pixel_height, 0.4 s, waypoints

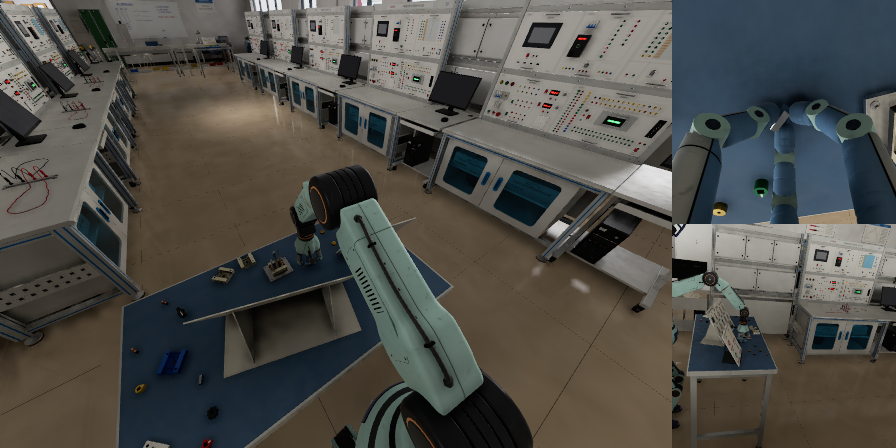R -108 727 567, 0 100 1, -97 0 24, 9, tips 0 -13 147, 12 7 147, -10 7 146. Base. Camera 748, 0 68 74, 100 0 0

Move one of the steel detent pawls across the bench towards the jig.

R309261016500500500491t500505498i497496498m500498499 B500500500
